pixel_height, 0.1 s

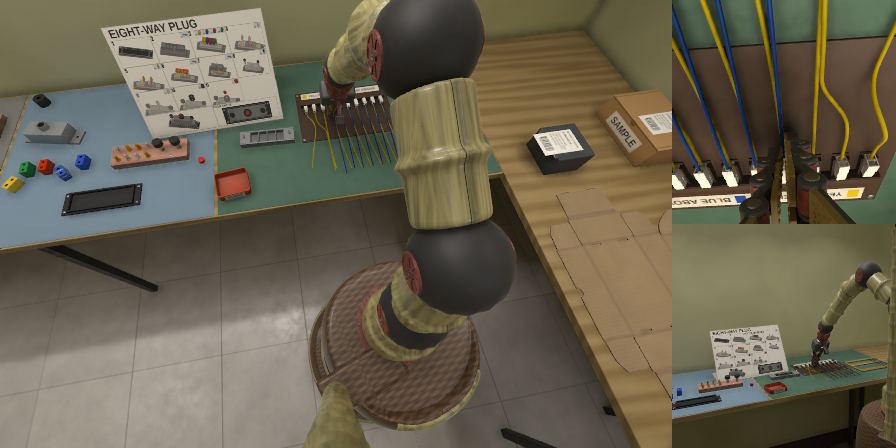R -8 705 729, -8 88 46, -99 0 -15, 1. Base. Camera 736, 0 91 42, 100 0 0

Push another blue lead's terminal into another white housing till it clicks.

R332107032500500500499 B500500500
